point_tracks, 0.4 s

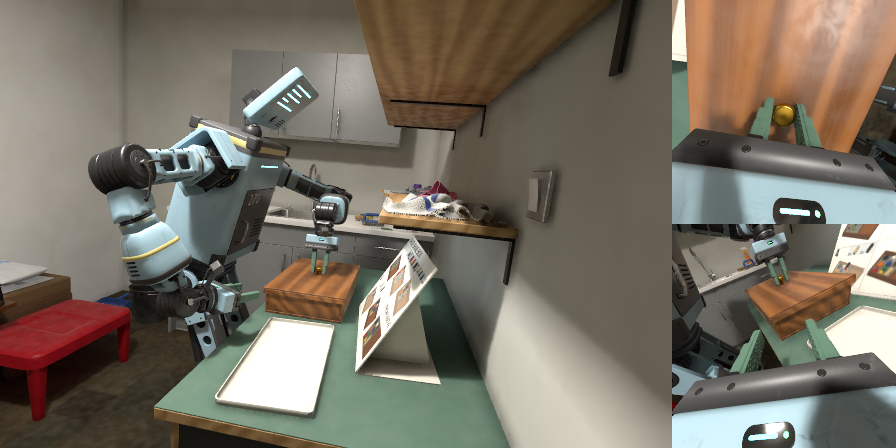R -246 185 1005, 54 4 84, 82 22 -53, 59. L -60 162 1287, -13 99 -8, -98 -11 17, 29. Base. Camera 1259, 9 -98 -15
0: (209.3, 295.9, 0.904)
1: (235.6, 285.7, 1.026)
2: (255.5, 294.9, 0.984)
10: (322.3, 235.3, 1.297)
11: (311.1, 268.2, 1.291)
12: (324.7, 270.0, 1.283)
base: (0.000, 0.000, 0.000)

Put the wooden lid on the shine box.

0: (209.2, 295.9, 0.904)
1: (235.6, 285.7, 1.026)
2: (255.4, 294.9, 0.984)
10: (322.2, 236.3, 1.297)
11: (315.0, 269.8, 1.289)
12: (320.6, 270.5, 1.286)
